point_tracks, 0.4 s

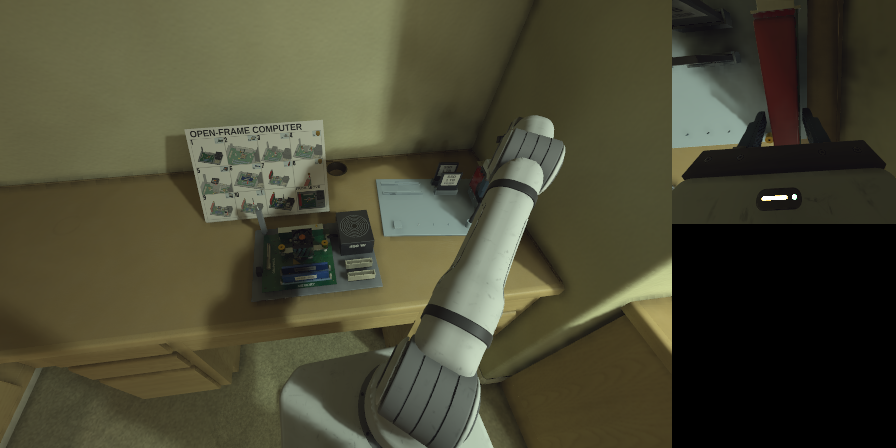R 506 -102 978, 0 64 77, 100 -1 1, 52. Camera 778, 0 -64 -77
0: (505.7, 162.4, 0.886)
1: (478.9, 191.8, 0.977)
2: (500.7, 191.6, 0.978)

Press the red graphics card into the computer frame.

0: (505.9, 162.3, 0.885)
1: (485.5, 191.7, 0.977)
2: (494.5, 191.6, 0.977)
